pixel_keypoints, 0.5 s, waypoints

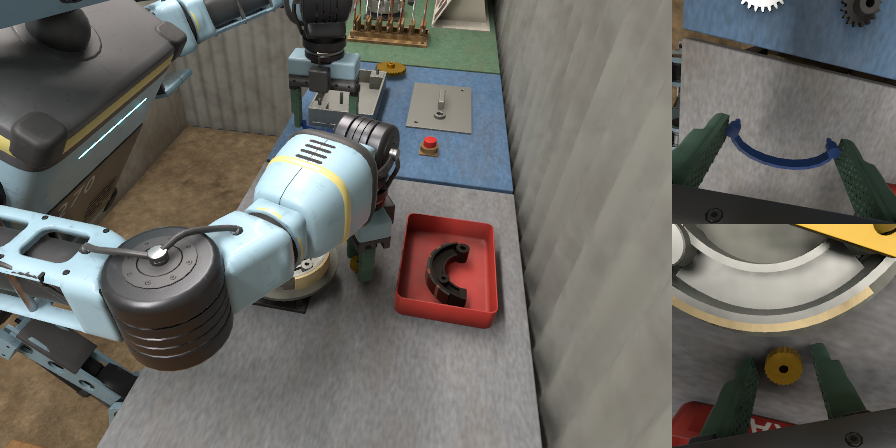R 36 59 738, 0 76 65, -29 -62 73, 44. L -20 -181 842, -1 75 66, 98 15 -15, 86. Base. Camera 548, 1 -75 -66

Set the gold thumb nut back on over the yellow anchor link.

R525456491527562503518536481 L488248500515352500460342499
